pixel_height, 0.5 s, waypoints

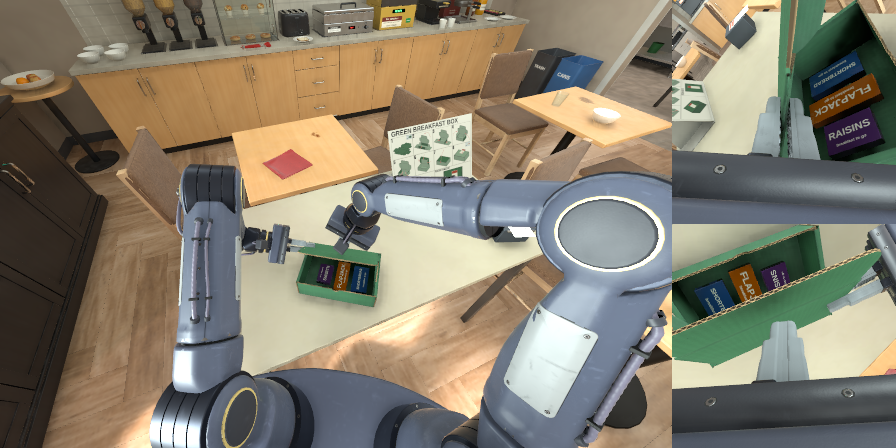R 12 531 395, -27 95 18, -88 -32 36, 0. L -78 635 463, 96 28 5, -18 71 -68, 6. Base. Camera 781, 0 75 66, 100 0 0

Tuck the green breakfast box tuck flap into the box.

R316250228498474478501 L310247144499500501494 B500500500
